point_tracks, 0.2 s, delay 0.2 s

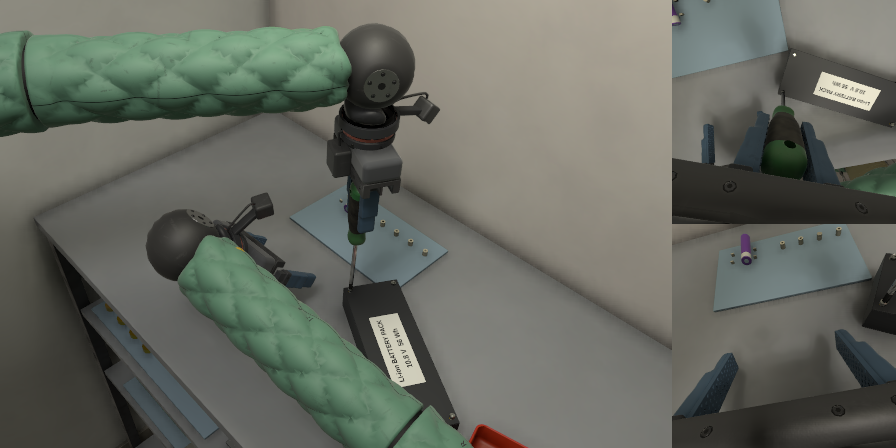R -82 56 901, 50 14 85, 72 49 -50, 100. L 32 -14 773, -4 74 67, 31 65 -69, 31. Base. Camera 698, 4 -74 -67
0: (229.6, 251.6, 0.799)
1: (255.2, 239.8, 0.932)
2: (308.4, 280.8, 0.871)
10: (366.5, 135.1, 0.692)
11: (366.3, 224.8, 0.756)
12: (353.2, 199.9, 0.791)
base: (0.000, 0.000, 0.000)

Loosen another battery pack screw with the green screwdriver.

0: (229.6, 251.9, 0.799)
1: (255.3, 240.1, 0.932)
2: (308.4, 281.0, 0.872)
10: (363.8, 134.6, 0.696)
11: (364.8, 213.7, 0.774)
12: (350.1, 210.0, 0.778)
